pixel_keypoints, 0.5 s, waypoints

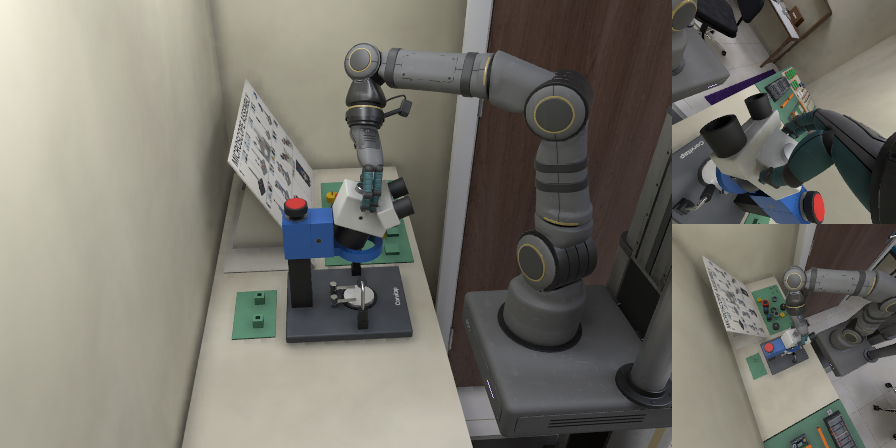R 51 -49 998, -12 83 55, 8 56 -82, 52, tips 13 8 105, 20 72 106, 5 72 105. Base. Camera 1597, -2 -82 -57

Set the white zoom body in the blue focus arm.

R532356496521440490524465503t503539489i499480498m500480495
